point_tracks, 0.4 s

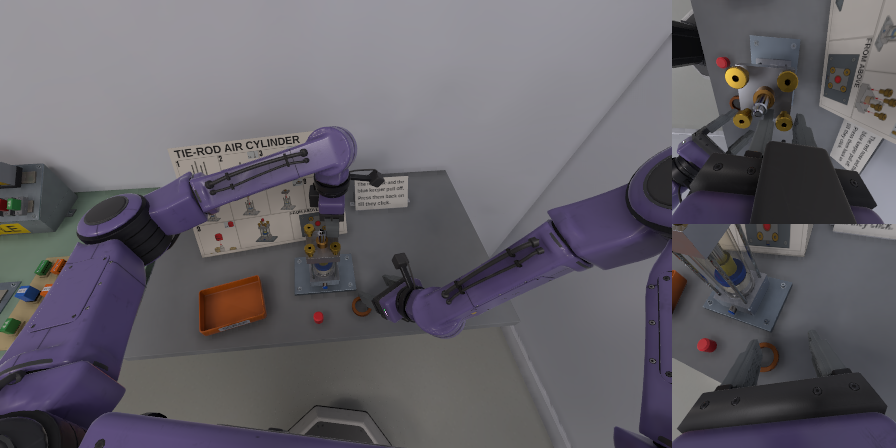R 97 157 679, -39 1 92, 82 -45 35, 65. L -7 4 645, 0 62 78, 3 -78 62, 30. Base. Head 6 51. Camera 684, 0 -62 -78
0: (406.4, 299.8, 0.569)
1: (361.5, 297.7, 0.664)
2: (388.6, 278.8, 0.694)
10: (331.3, 186.9, 0.551)
11: (332.3, 216.5, 0.660)
12: (331.6, 233.5, 0.629)
base: (0.000, 0.000, 0.000)
head: (0.102, 0.898)

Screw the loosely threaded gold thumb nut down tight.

0: (406.2, 299.8, 0.568)
1: (361.4, 297.7, 0.664)
2: (388.5, 278.8, 0.694)
10: (331.7, 186.9, 0.550)
11: (326.5, 217.8, 0.657)
12: (338.3, 232.0, 0.631)
